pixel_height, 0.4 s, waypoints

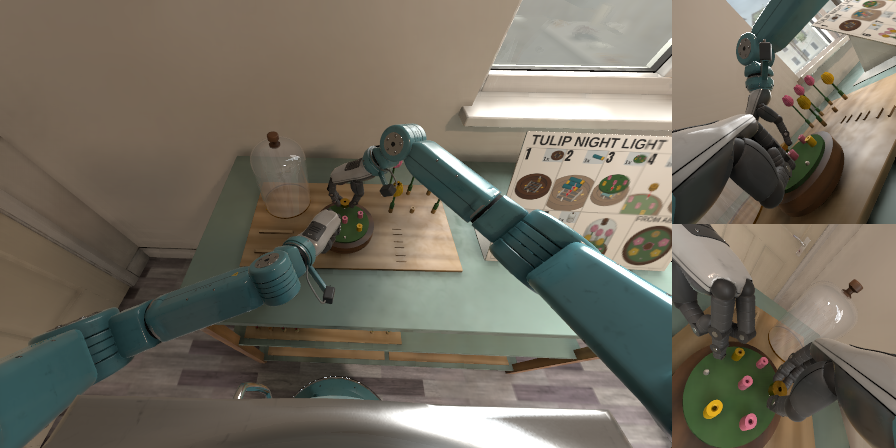R 23 479 426, -1 100 -1, -93 -1 36, 17, tips 15 29 124, 24 62 125, 7 62 125. L -1 482 332, 23 85 47, -37 53 -76, 0, tips 21 -44 81, 17 -48 124, 6 -43 74. Base. Camera 548, 0 80 59, 100 0 0

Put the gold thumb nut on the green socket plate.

R344202065501500499485t501515495i498491497m500493497 L335232062499499501500t500500500i500500500m501500501 B500501500
